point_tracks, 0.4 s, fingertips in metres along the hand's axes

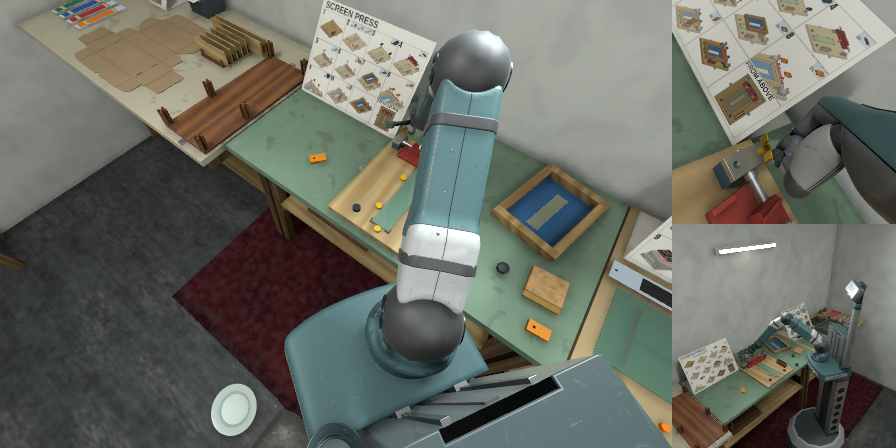R 238 -299 998, 3 35 94, 20 -92 34, 0, tips 21 44 80, 18 47 124, 6 43 75. Base. Camera 766, 0 -50 -87
0: (417.8, 102.2, 0.886)
1: (409.3, 131.6, 0.995)
2: (410.1, 126.5, 1.001)
3 thumb: (0.021, 0.044, 0.080)
4 index: (0.018, 0.047, 0.124)
5 middle: (0.006, 0.043, 0.075)
base: (0.000, 0.000, 0.000)

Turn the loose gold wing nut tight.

0: (414.1, 104.8, 0.880)
1: (405.9, 134.0, 0.989)
2: (406.6, 128.8, 0.996)
4 index: (0.017, 0.047, 0.125)
